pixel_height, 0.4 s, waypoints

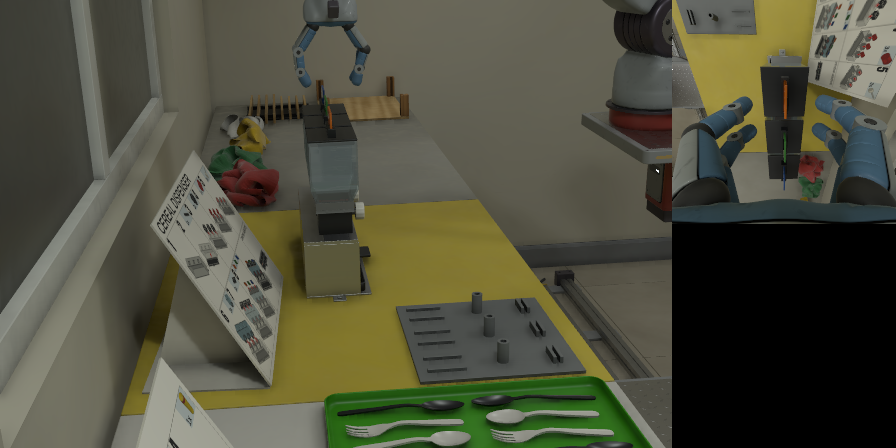R -19 254 1529, -3 100 -1, -99 -3 -10, 70, tips 19 -42 147, 18 43 147, -18 43 147, -18 -43 146. Base. Camera 649, -1 33 95, 100 4 0

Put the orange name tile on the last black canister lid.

R341047449501503498501t500500500i500500500m500500500r500500500 B500500500
